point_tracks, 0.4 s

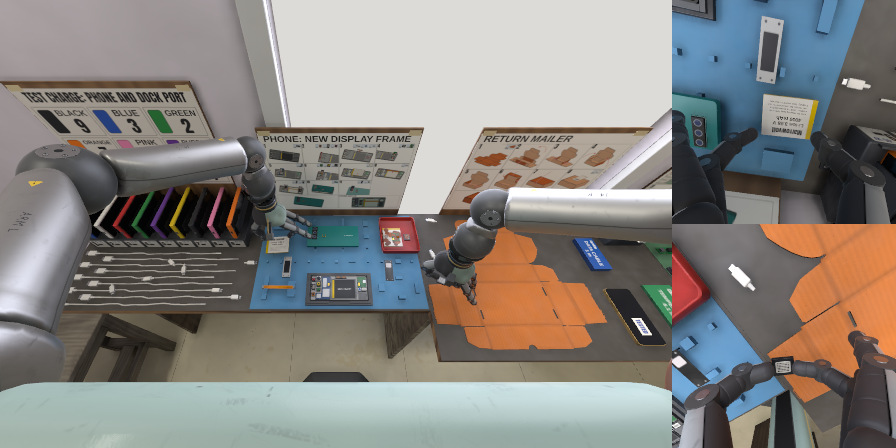R 298 158 721, 7 54 84, 88 36 -31, 18, tips 0 -19 129, 23 78 145, 0 16 131, -23 89 140. L -185 35 806, 1 59 81, -99 9 -6, 61, tips 0 40 145, 23 -103 129, 0 -38 147, -23 -103 129. Base. Head 0 54. Camera 724, 0 -59 -81
0: (454.8, 261.6, 0.621)
1: (434.5, 276.5, 0.727)
2: (448.1, 282.2, 0.716)
3: (0.000, -0.019, 0.129)
4: (0.023, 0.078, 0.145)
5: (0.000, 0.016, 0.131)
6: (-0.023, 0.089, 0.140)
10: (267.6, 210.1, 0.710)
11: (263.1, 235.5, 0.804)
12: (289.0, 233.1, 0.809)
13: (0.000, 0.040, 0.145)
14: (0.023, -0.103, 0.129)
15: (0.000, -0.038, 0.147)
16: (-0.023, -0.103, 0.129)
base: (0.000, 0.000, 0.000)
head: (0.000, 0.941)

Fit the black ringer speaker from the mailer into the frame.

0: (414.9, 267.2, 0.612)
1: (401.9, 283.1, 0.715)
2: (410.3, 285.2, 0.711)
3: (0.000, -0.016, 0.128)
5: (0.000, 0.010, 0.128)
10: (267.5, 210.1, 0.710)
11: (263.0, 235.5, 0.804)
12: (288.9, 233.1, 0.809)
14: (0.023, -0.103, 0.128)
15: (0.000, -0.039, 0.146)
16: (-0.023, -0.102, 0.129)
head: (0.002, 0.941)
